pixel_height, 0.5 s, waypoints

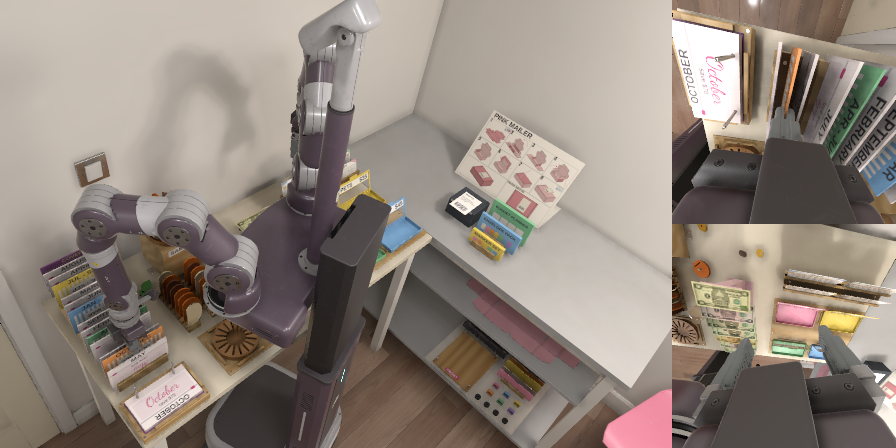R 36 1063 1367, 0 100 0, 44 0 90, 94. L -367 1304 763, 0 100 0, -70 0 72, 2. Base. Camera 1434, 9 71 70, 99 -13 0

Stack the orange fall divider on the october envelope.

R302146371 L119321243500500520498 B500500500
